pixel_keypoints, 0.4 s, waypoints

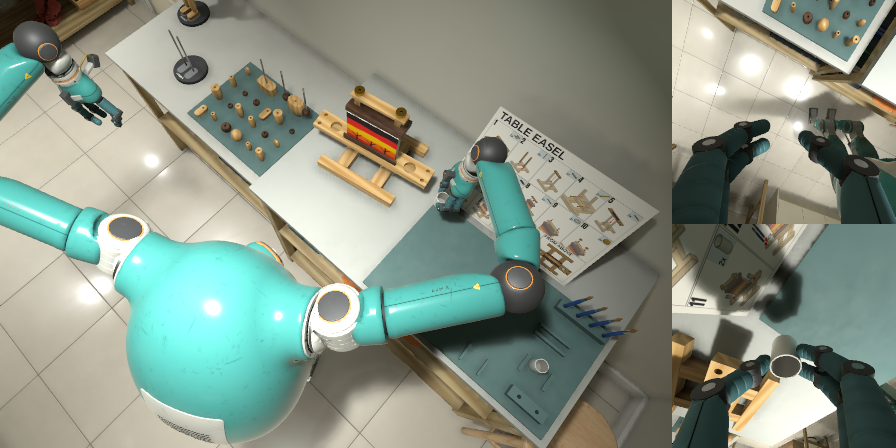R 287 -71 1081, -18 34 92, -2 94 -35, 25, tips 0 -21 145, 12 21 146, -12 21 146. L -546 -251 964, 2 36 93, 95 30 -13, 30, tips 0 25 146, 12 -23 147, -12 -23 147. Base. Camera 1102, -2 -36 -93

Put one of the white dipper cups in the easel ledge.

R613385478593414478593428482t500508498i500495498m500495498 L240292500280346501264339500t500501500i500500500m500500500 B500500500
